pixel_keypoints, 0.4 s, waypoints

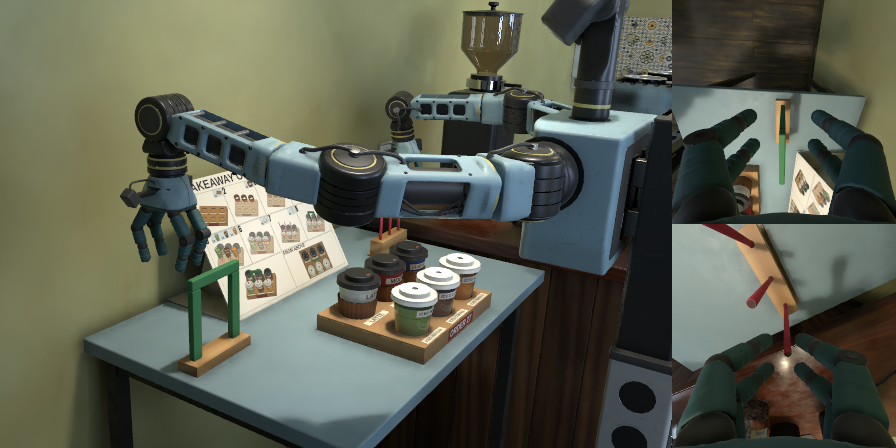R 190 -97 1843, 12 92 38, -49 -28 82, 23, tips 18 -19 131, 19 20 131, -19 19 131, -19 -19 131. L -263 50 1106, -3 95 30, -86 -18 47, 56, tips 19 36 131, 19 -36 131, -19 -36 131, -19 36 131. Base. Camera 612, 4 -95 -30

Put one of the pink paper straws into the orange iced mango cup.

R565379501572446504565442498t500507500i500495500m500495500r500505500 L332436500317537501354552499t500500500i500500500m500499500r500501500 B500500500
